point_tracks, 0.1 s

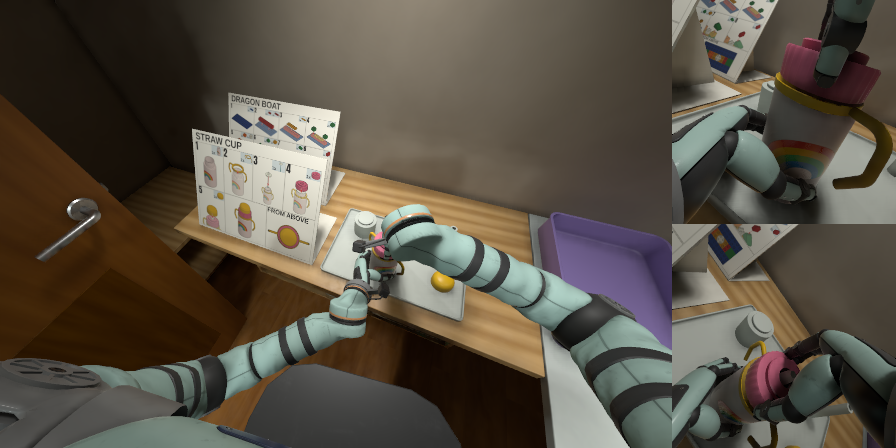R 121 47 547, 3 62 79, 16 -78 61, 61, tips 13 6 105, 18 80 107, 3 79 106. L 125 110 627, 79 -1 61, 44 69 -57, 64, tips 13 -2 105, 18 -79 106, 4 -79 105. Base. Head 14 44. Camera 599, -3 -62 -78
0: (395.0, 209.1, 0.453)
1: (385.9, 257.7, 0.523)
2: (386.7, 229.2, 0.572)
3: (0.013, 0.006, 0.105)
4: (0.018, 0.080, 0.107)
5: (0.003, 0.079, 0.106)
10: (347.5, 269.6, 0.554)
11: (390.2, 276.4, 0.603)
12: (372.9, 251.7, 0.651)
13: (0.013, -0.002, 0.105)
14: (0.018, -0.079, 0.106)
15: (0.004, -0.079, 0.105)
base: (0.000, 0.000, 0.000)
head: (0.237, 0.773)

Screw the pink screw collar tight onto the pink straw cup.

0: (394.3, 208.8, 0.454)
1: (383.2, 254.1, 0.529)
2: (388.4, 231.7, 0.568)
3: (0.016, 0.045, 0.095)
4: (0.017, 0.062, 0.109)
5: (0.004, 0.065, 0.104)
10: (347.5, 269.7, 0.555)
11: (388.5, 274.1, 0.608)
12: (374.2, 253.8, 0.647)
13: (0.015, -0.037, 0.099)
14: (0.017, -0.054, 0.105)
15: (0.004, -0.066, 0.104)
head: (0.235, 0.773)
